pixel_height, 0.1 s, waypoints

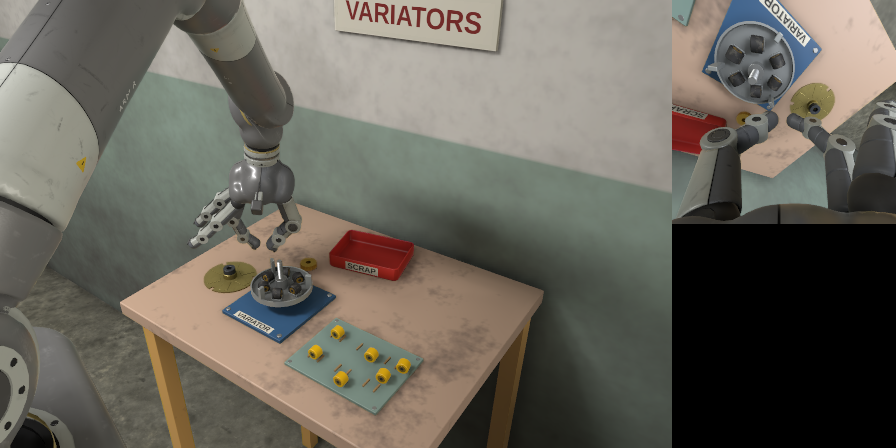R -153 557 908, -10 99 11, -99 -10 3, 10, tips 0 -20 174, 30 119 162, 0 14 175, -30 122 159. Camera 665, -1 50 87, 100 3 0

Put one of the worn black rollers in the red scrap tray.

R283250095506495506507t500498502i500505495m500506503r500503498
